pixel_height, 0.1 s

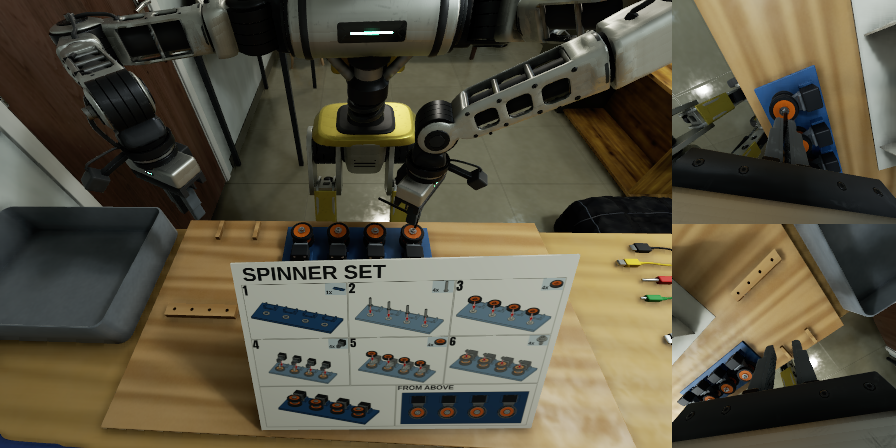R -281 403 364, 1 100 0, -88 1 47, 24. L 136 483 397, -1 100 0, -60 0 -80, 4. Base. Camera 593, -3 78 62, 100 4 0

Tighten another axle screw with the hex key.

R190208191 L410217104501488499496 B500500500
